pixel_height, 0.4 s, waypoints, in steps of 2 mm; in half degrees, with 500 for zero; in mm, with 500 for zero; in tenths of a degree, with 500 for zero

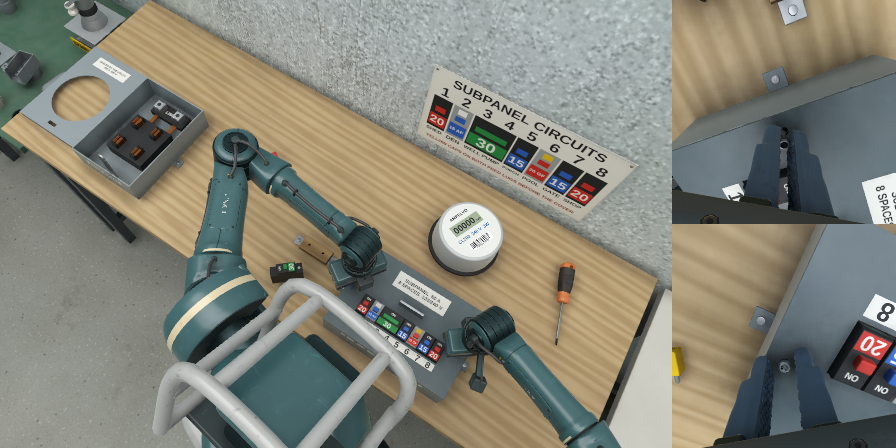R 278 1067 200, 0 100 0, -100 0 -6, 18. L 55 1058 349, 0 100 1, 92 0 38, 8. Base. Camera 1977, 1 91 42, 100 -1 0

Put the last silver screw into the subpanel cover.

R462349455500500500500 L354281459500500501492 B500500500
